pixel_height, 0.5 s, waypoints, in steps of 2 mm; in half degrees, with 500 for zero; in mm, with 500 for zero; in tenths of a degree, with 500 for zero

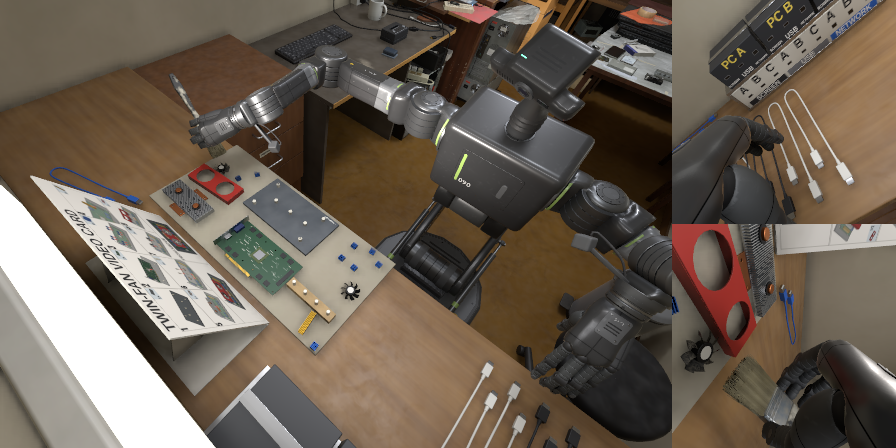R -300 625 732, -54 59 60, -70 9 -71, 32, tips 16 24 124, 20 71 125, 5 70 125, -12 65 122, -28 68 109. L 436 573 161, 0 100 0, 66 0 75, 96, tips 15 12 123, 21 -106 124, 4 -106 125, -13 -107 122, -28 -104 102. Base. Camera 1531, 7 81 58, 100 -9 0

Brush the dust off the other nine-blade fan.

R219137446498559505485t501539484i500478493m499484493r500496499l500500500 L551349479500500500500 B500500500
